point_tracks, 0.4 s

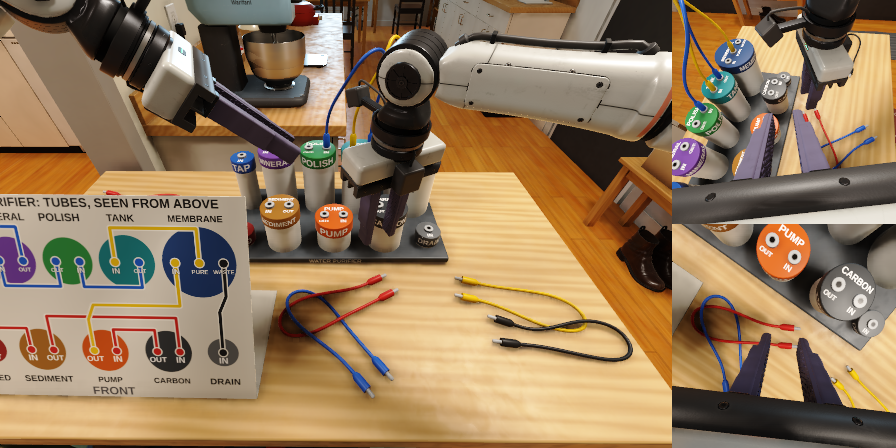R 68 11 514, -4 66 75, 90 -31 32, 34. L -68 -105 421, 68 34 65, 33 65 -69, 25. Base. Head 0 43. Camera 509, 0 -73 -68
0: (388.8, 173.3, 0.424)
1: (361.9, 235.3, 0.506)
2: (390.2, 224.9, 0.523)
10: (198.8, 89.4, 0.343)
11: (288.2, 152.9, 0.406)
12: (280.9, 137.2, 0.436)
base: (0.000, 0.000, 0.000)
head: (0.001, 0.751)

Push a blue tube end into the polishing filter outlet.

0: (360.4, 222.8, 0.408)
1: (352.1, 302.1, 0.452)
2: (384.6, 288.9, 0.468)
10: (154.4, 125.9, 0.285)
11: (263.6, 204.1, 0.334)
12: (264.6, 180.0, 0.367)
